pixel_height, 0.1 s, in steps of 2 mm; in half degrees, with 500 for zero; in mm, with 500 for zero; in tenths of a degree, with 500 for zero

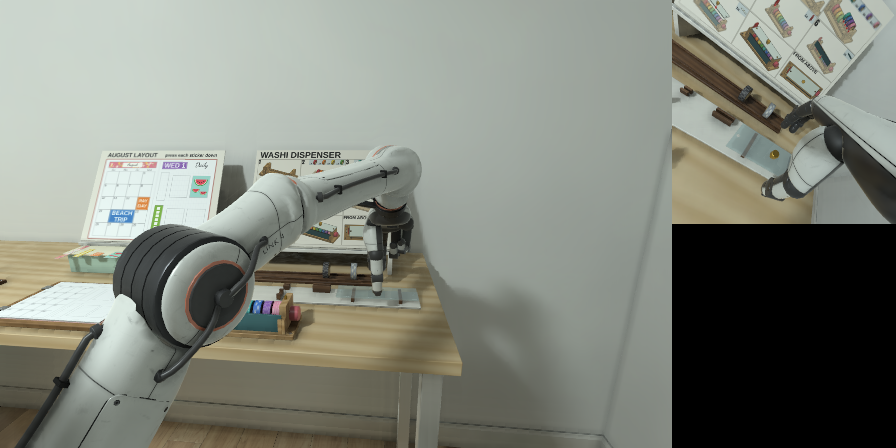R 94 324 775, 1 100 0, 11 0 99, 113, tips 22 1 176, 34 134 178, 9 136 178, -14 58 93, -31 55 84. Base. Camera 1169, 0 25 97, 100 1 0

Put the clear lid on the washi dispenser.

R376280414500500500478t500514500i500489500m500487500r500500500l501501500 B500500500
